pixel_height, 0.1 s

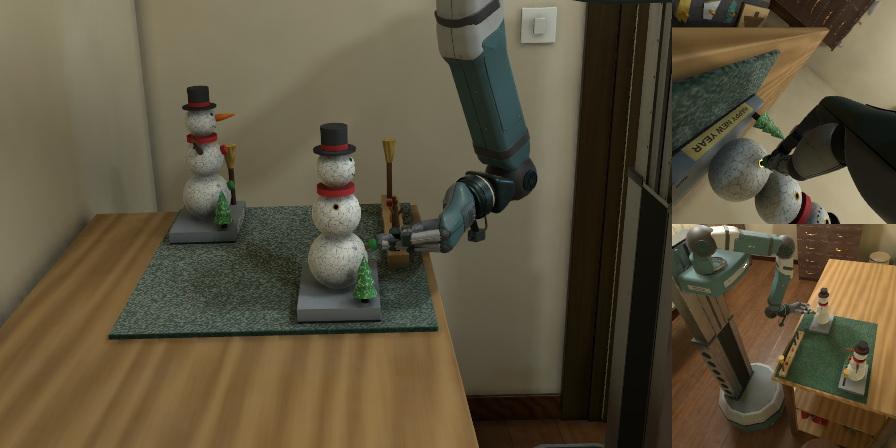R 56 423 1095, -99 14 -4, 6 7 -100, 0, tips 15 41 125, 17 51 126, 7 44 71. Base. Camera 517, -1 34 94, 100 3 0

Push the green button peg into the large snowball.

R381242091500500500501t501509497i501492497m500500498
